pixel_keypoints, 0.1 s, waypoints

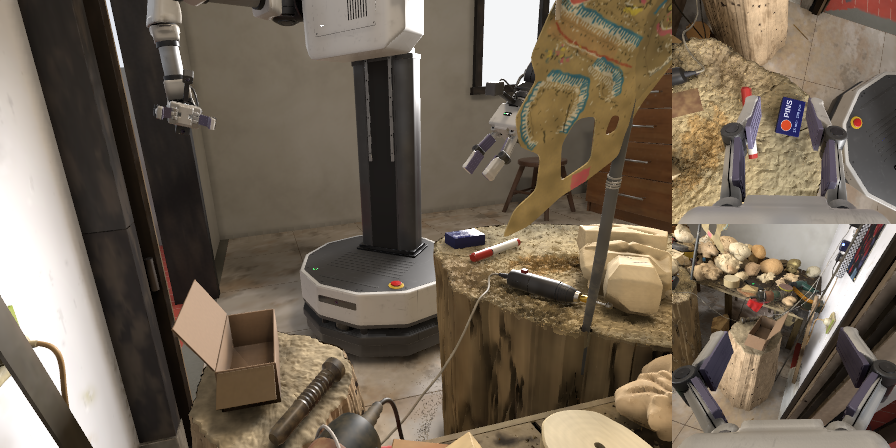R -333 -234 863, 39 32 -86, -89 -11 -44, 96. L 287 -110 767, -57 82 8, -38 -35 86, 45. Camera 383, -7 -96 -29

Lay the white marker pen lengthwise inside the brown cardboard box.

R349336500378351500323333500 L694352494651427479676433475
